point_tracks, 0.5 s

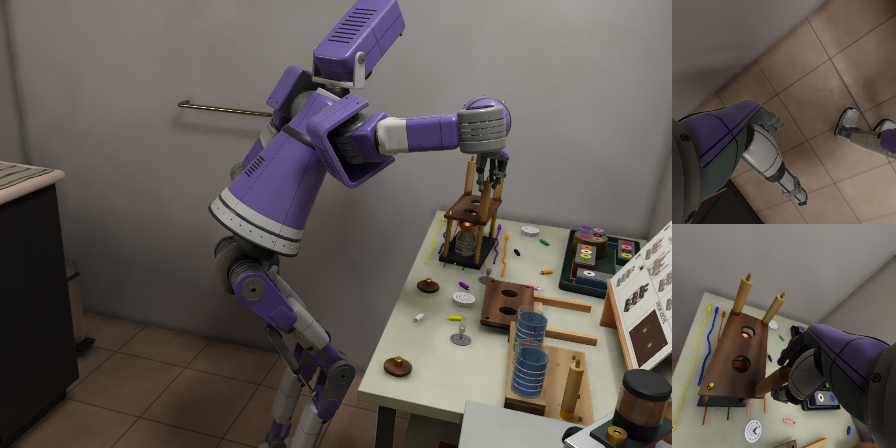R 413 -107 1688, -4 93 36, 73 -22 65, 33, tips 15 22 124, 24 71 125, 6 71 125, -10 40 64. L -248 240 2162, -28 82 -50, -4 -53 -85, 96, tips 15 12 123, 21 -106 124, 4 -106 125, -13 -107 122. Base. Camera 1512, 5 -93 -37
0: (491.7, 141.0, 1.645)
1: (480.2, 185.7, 1.671)
2: (491.4, 182.3, 1.705)
3: (0.015, 0.022, 0.124)
4: (0.024, 0.071, 0.125)
5: (0.006, 0.071, 0.125)
6: (-0.010, 0.040, 0.064)
10: (275.4, 262.2, 2.221)
11: (262.0, 284.1, 2.112)
12: (266.4, 298.4, 2.211)
13: (0.015, 0.012, 0.123)
14: (0.021, -0.106, 0.124)
15: (0.004, -0.106, 0.125)
16: (-0.013, -0.107, 0.122)
base: (0.000, 0.000, 0.000)

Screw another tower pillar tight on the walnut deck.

0: (492.5, 141.1, 1.644)
1: (489.2, 187.0, 1.663)
2: (483.5, 181.0, 1.713)
3: (0.014, 0.022, 0.124)
5: (0.006, 0.070, 0.125)
6: (-0.010, 0.040, 0.065)
10: (275.4, 262.1, 2.222)
11: (261.9, 284.0, 2.113)
12: (266.4, 298.3, 2.211)
